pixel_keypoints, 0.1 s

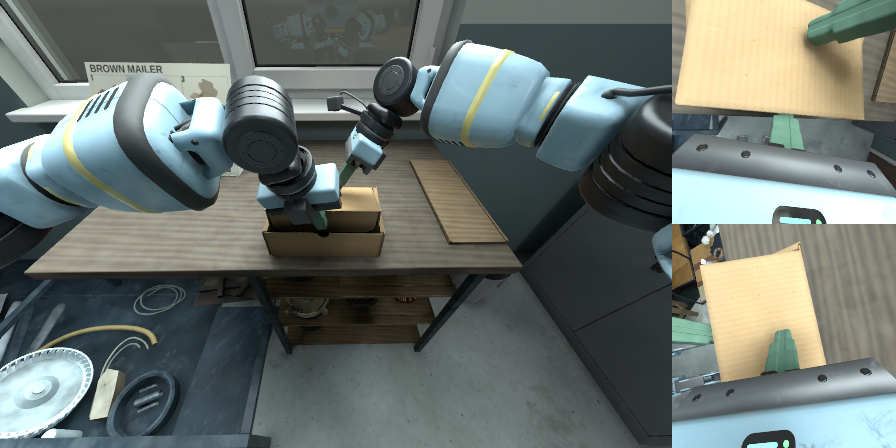R 0 -79 476, -51 68 52, 3 -59 81, 0. L -28 -4 407, 23 46 86, 97 -9 -21, 0. Base. Head 0 45. Camera 1149, 0 -71 -71

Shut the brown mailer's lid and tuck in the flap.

R531375507498452505498445505 L458437494490495498477496501 B500500500
